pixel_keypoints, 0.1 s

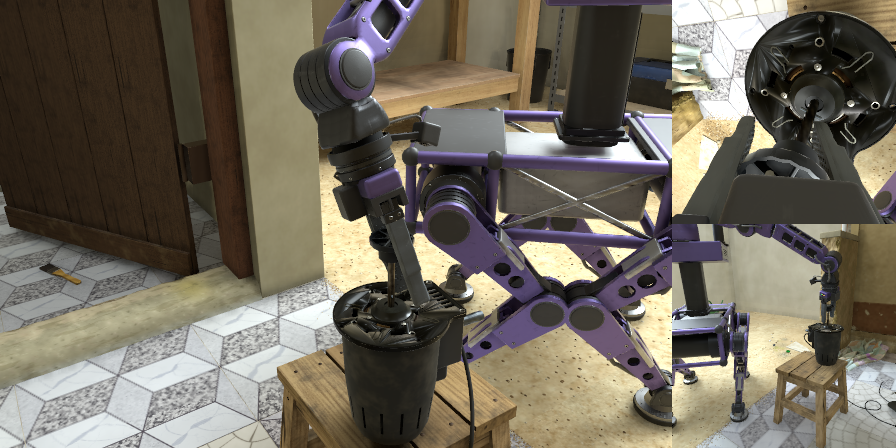R 81 70 668, 34 91 23, -27 -14 95, 47. Camera 853, -3 -90 -43

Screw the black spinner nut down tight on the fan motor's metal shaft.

R537445499581605502560584495
